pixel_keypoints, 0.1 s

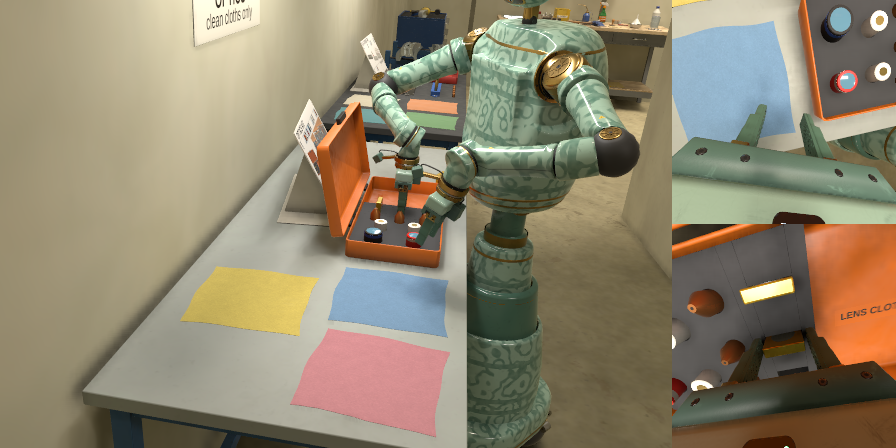R 190 -50 1819, -6 91 40, 18 -39 90, 60. L 210 26 1464, -33 77 55, 56 -31 77, 48. Base. Camera 726, 5 -91 -40

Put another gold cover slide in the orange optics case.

R569414500 L611454500 B500500500
